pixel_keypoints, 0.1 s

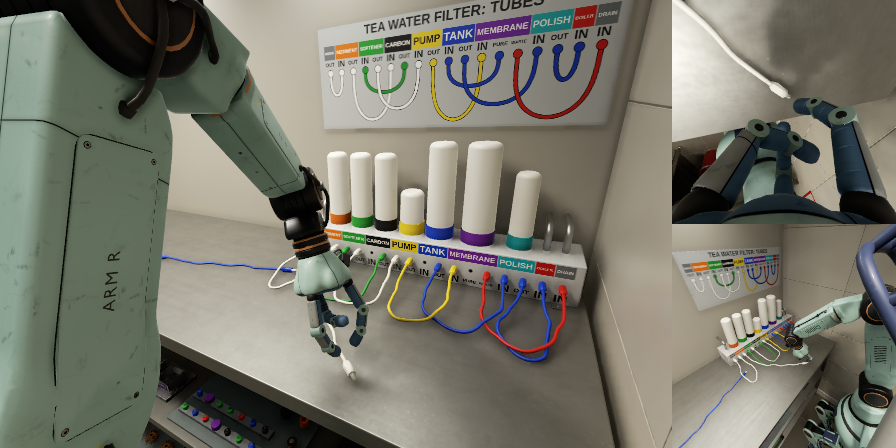R 8 192 540, 29 96 1, 50 -14 -85, 31, tips 0 29 102, 18 11 147, -18 10 146. Base. Camera 430, -6 -93 -35

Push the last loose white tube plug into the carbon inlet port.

R483573519496672522513680514t500500501i500499501m500500500 B500500500
